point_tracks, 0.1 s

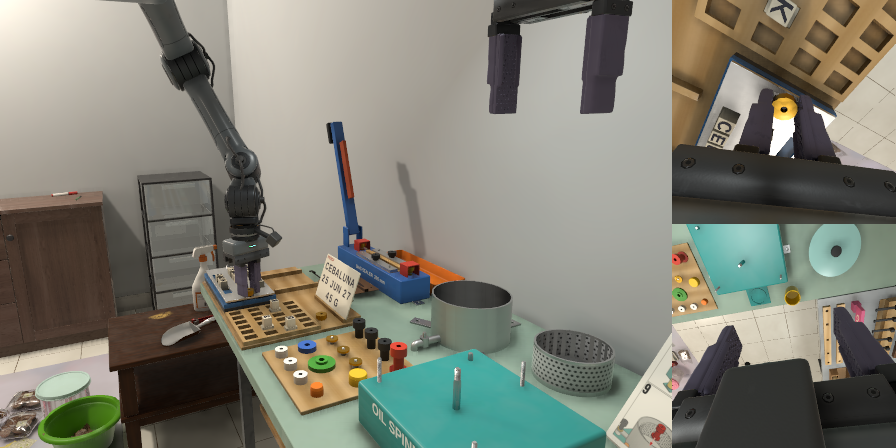R 190 -112 438, 2 97 23, 43 20 -88, 94. L -203 150 1123, 2 97 23, -70 18 -69, 24. Base. Camera 455, -2 -97 -23
0: (555.9, -46.2, 0.411)
1: (498.9, 100.7, 0.489)
2: (602.1, 97.4, 0.388)
10: (244.6, 237.8, 1.095)
11: (239.8, 290.1, 1.108)
12: (255.4, 285.1, 1.138)
base: (0.000, 0.000, 0.000)

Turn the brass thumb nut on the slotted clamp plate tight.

0: (555.6, -45.9, 0.411)
1: (498.7, 100.9, 0.489)
2: (601.8, 97.7, 0.388)
10: (244.5, 237.8, 1.095)
11: (237.1, 291.0, 1.103)
12: (258.0, 284.2, 1.143)
